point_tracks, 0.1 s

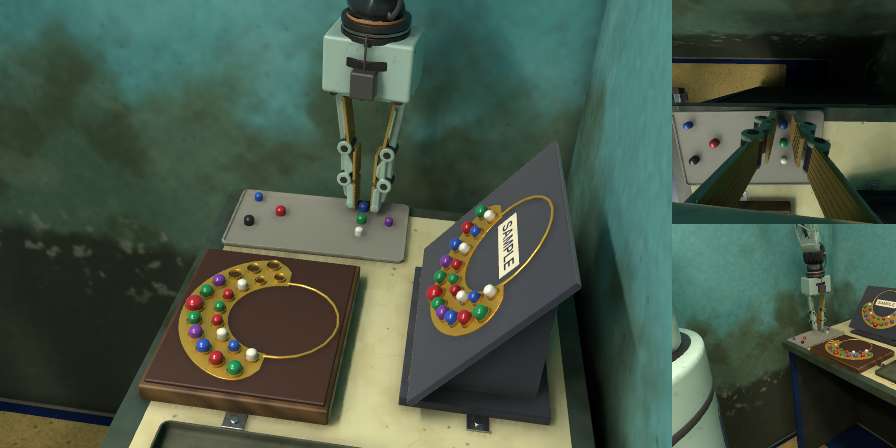R 43 -48 1165, -3 83 55, 96 18 -21, 22. Camera 639, 3 -83 -55
0: (369.4, 114.6, 1.099)
1: (350.6, 187.5, 1.170)
2: (378.9, 192.5, 1.161)

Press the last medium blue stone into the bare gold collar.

0: (369.1, 116.4, 1.100)
1: (350.5, 189.0, 1.171)
2: (378.8, 194.0, 1.162)
